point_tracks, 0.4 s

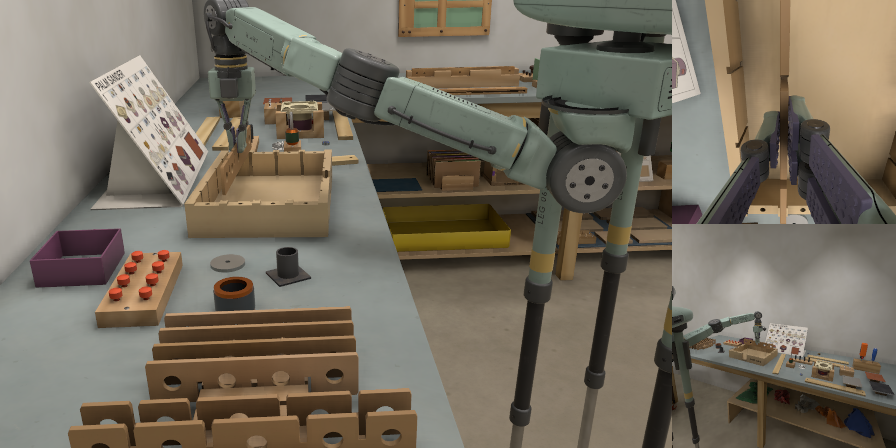R -203 -167 1260, 1 92 38, 100 -1 -2, 5. Base. Camera 455, -1 -93 -38
0: (231.4, 82.1, 1.214)
1: (229.8, 141.5, 1.260)
2: (242.1, 141.4, 1.260)
base: (0.000, 0.000, 0.000)

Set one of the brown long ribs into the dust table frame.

0: (230.9, 84.7, 1.214)
1: (230.6, 143.8, 1.261)
2: (240.5, 143.7, 1.261)
